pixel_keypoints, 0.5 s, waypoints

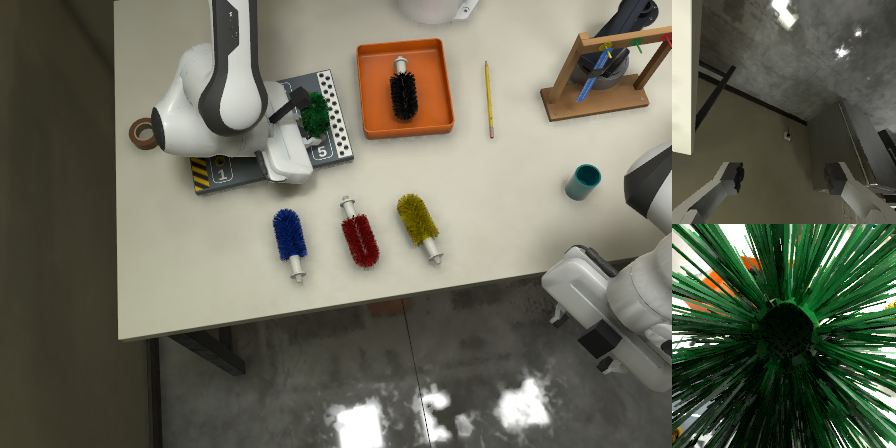R -46 -168 1096, 83 -7 55, 32 87 -37, 17. L 340 161 823, -29 56 78, 67 70 -26, 70. Camera 1013, -6 -37 -93

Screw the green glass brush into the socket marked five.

R415314524475346503471367505 L804614500
